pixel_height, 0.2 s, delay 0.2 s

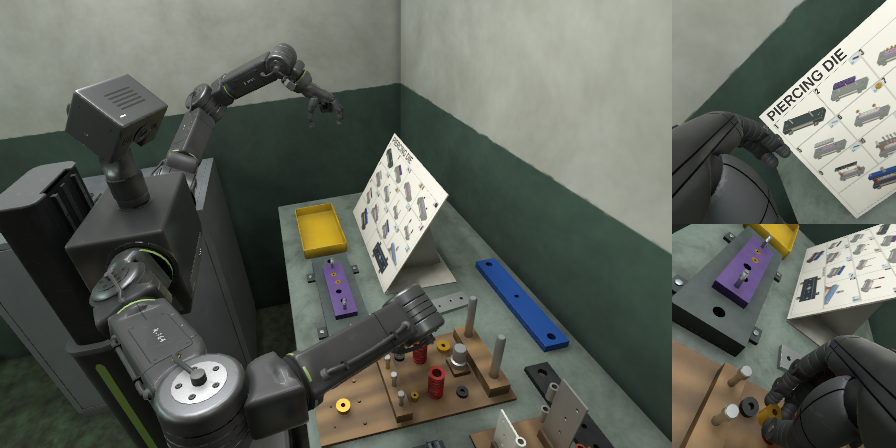R 68 593 486, 2 100 -1, 5 1 100, 4, tips 13 31 104, 21 50 106, 5 45 105, -8 34 48, -18 33 44. L -61 346 1079, 0 100 0, -98 0 -19, 65, tips 13 0 104, 20 -78 105, 5 -78 105, -8 -34 56, -18 -33 50. Base. Camera 680, -5 54 84, 100 9 0

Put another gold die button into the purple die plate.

R370306105496538490496t501512496i498490496m500497498r500500500l500500500 L324122335500500500501t500501500i500499500m500500500r500500499l500500499 B500500500
